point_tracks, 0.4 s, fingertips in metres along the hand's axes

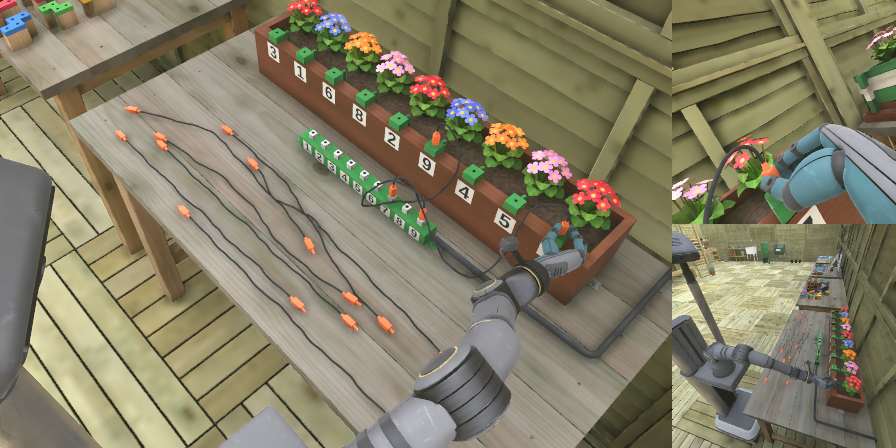R 407 13 1085, 26 -63 73, 96 11 -24, 6, tips 19 30 103, 17 49 106, 5 48 105. Base. Camera 1035, 0 -61 -79
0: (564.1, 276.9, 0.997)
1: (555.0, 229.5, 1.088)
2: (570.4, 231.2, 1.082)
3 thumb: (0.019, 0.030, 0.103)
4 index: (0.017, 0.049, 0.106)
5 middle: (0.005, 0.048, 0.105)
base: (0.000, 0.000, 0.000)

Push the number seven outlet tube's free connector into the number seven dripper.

0: (568.8, 275.3, 0.991)
1: (558.7, 228.3, 1.083)
2: (570.3, 230.1, 1.080)
3 thumb: (0.016, 0.055, 0.091)
4 index: (0.016, 0.026, 0.095)
5 middle: (0.004, 0.038, 0.100)
